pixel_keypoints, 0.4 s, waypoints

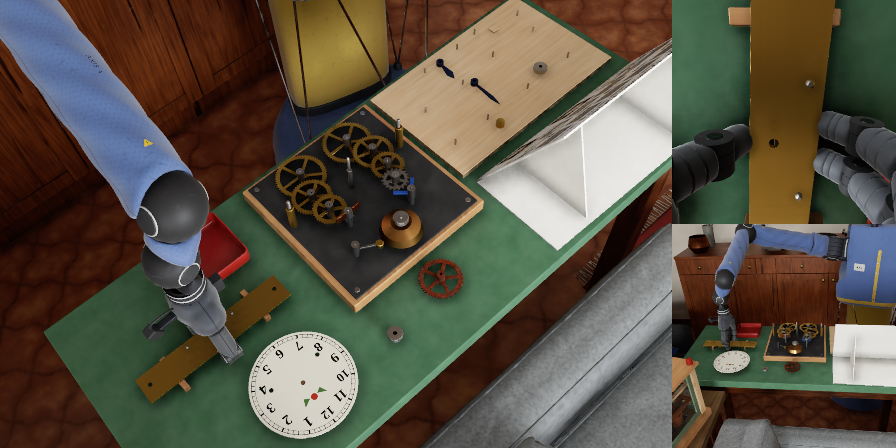R -198 181 1200, 8 51 86, -64 -63 43, 44, tips 0 -34 176, 15 33 177, -15 33 177. Camera 1929, -10 -53 -84

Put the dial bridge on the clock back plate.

R359613488385675492367644487t500528491i500478494m500477494
